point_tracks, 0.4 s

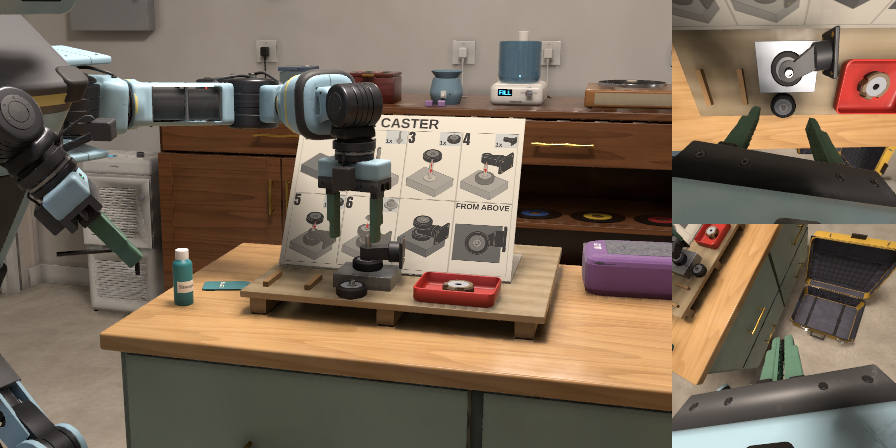R -249 36 1101, 62 71 35, 28 21 -93, 4. L 31 14 1494, 1 98 22, 86 10 -50, 64. Base. Camera 1154, -1 -97 -23
0: (56.8, 181.0, 1.060)
1: (127.9, 250.5, 1.113)
2: (129.4, 255.5, 1.090)
10: (353.4, 158.8, 1.468)
11: (376.5, 234.4, 1.473)
12: (331.6, 228.9, 1.515)
base: (0.000, 0.000, 0.000)

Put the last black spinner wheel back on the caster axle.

0: (56.8, 180.8, 1.060)
1: (128.0, 250.8, 1.111)
2: (129.2, 254.9, 1.092)
10: (350.2, 191.1, 1.466)
11: (375.7, 265.2, 1.479)
12: (326.1, 261.7, 1.504)
